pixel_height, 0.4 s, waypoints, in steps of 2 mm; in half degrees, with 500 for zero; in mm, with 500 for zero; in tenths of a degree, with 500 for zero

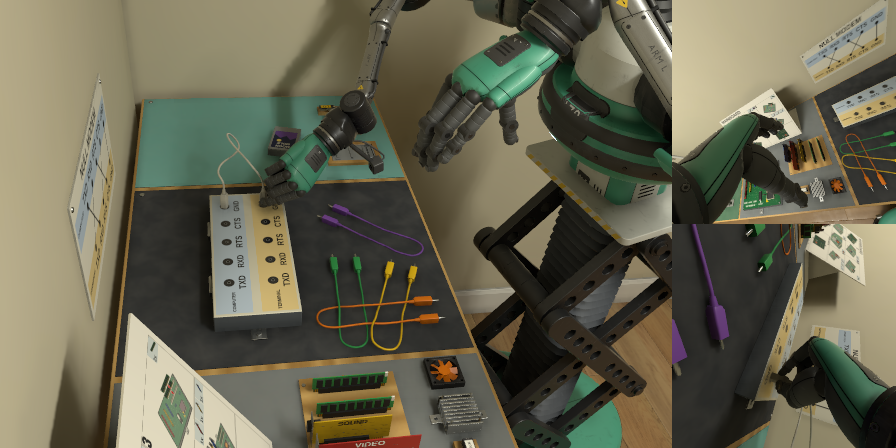R -74 752 1010, -76 64 13, -16 1 -99, 0, tips 14 39 123, 16 59 126, 7 45 63, -10 43 56, -22 42 50. L 178 413 676, 0 100 0, 93 0 37, 96, tips 15 12 123, 21 -106 124, 4 -106 125, -13 -107 122, -28 -104 102. Base. Camera 1629, 4 63 78, 100 -7 0

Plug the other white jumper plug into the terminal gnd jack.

R267197433501501498500t507534481i510457473m500500500r500500500l501499501 L464142608500500500500 B500500500
